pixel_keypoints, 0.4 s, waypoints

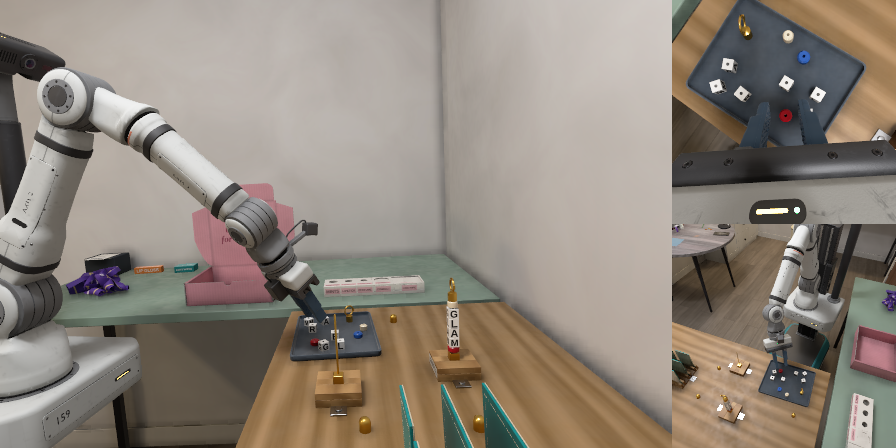R -43 173 779, 46 79 42, 61 6 -79, 31. Camera 329, -6 -99 -11

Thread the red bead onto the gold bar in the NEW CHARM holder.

R456564479466626492488631515
